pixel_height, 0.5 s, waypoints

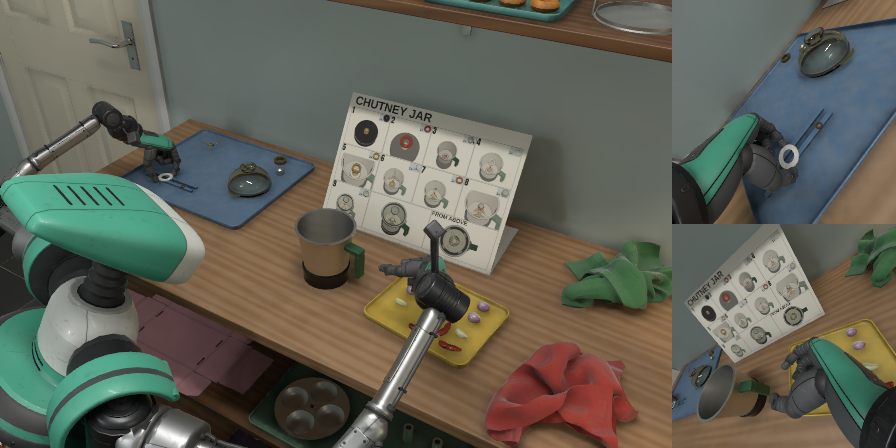R 108 753 915, -66 41 63, 75 28 60, 25, tips 15 19 124, 15 75 125, 7 43 74, -10 40 66, -21 39 60. L -447 859 1418, 0 100 0, -80 0 -60, 21, tips 15 -21 125, 15 -71 126, 6 -44 72, -10 -40 64, -22 -39 58. Base. Camera 878, 0 58 81, 100 0 0

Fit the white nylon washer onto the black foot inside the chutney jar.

R396265125500500500501t500500500m500500500r500500500l500501499 L163167041500500500497t500499500i500501500m500500500r500500500l500500501 B500500500
